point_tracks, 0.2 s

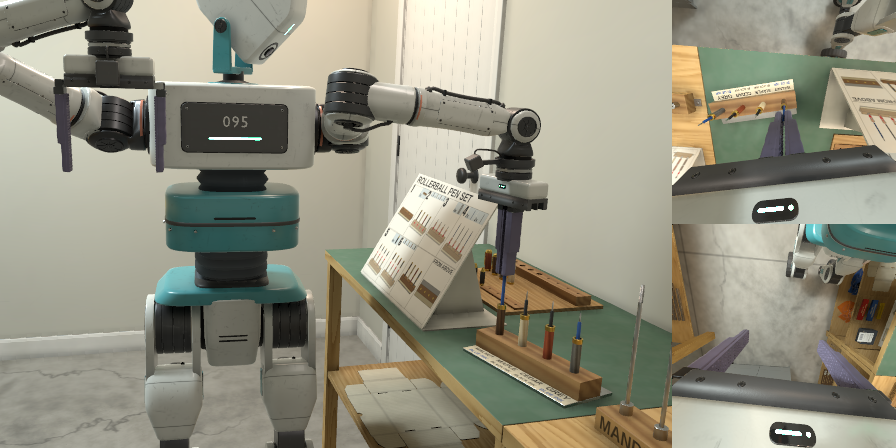R -351 -95 1042, -3 98 21, 98 -1 20, 128. L 311 80 1207, -3 98 21, -47 -20 86, 5. Base. Camera 486, 3 -98 -21
0: (110.3, 85.7, 1.017)
1: (63.6, 162.7, 1.028)
2: (161.5, 163.4, 1.057)
10: (510.2, 202.2, 1.183)
11: (499.9, 264.9, 1.218)
12: (509.1, 268.3, 1.197)
base: (0.000, 0.000, 0.000)

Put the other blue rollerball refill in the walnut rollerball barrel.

0: (110.4, 85.7, 1.017)
1: (63.7, 162.7, 1.028)
2: (161.6, 163.4, 1.057)
10: (508.9, 215.8, 1.188)
11: (499.6, 278.2, 1.221)
12: (507.1, 281.1, 1.204)
